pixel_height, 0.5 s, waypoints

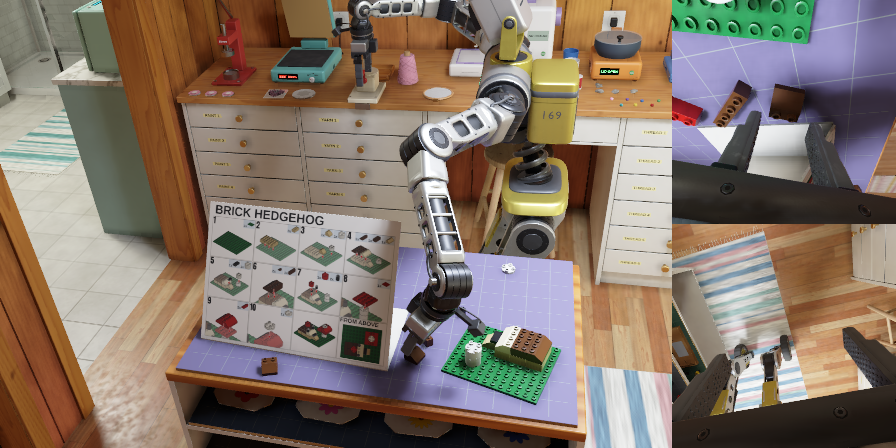R 25 790 2051, 0 100 0, 25 0 97, 110. L 82 962 1028, -31 91 26, -64 0 -76, 45. Base. Camera 1019, -4 55 84, 100 8 0

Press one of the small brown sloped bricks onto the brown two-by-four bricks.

R363074229 L414344046500499500500 B500500500
